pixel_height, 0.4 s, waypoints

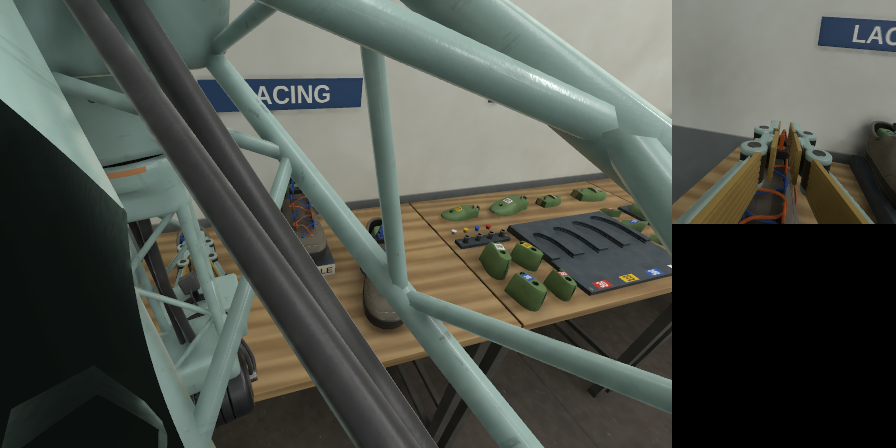R -284 413 513, -42 1 91, 91 2 42, 13. Camera 585, 2 56 83, 100 -3 0

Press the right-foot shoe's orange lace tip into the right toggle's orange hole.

R190237225500500500558
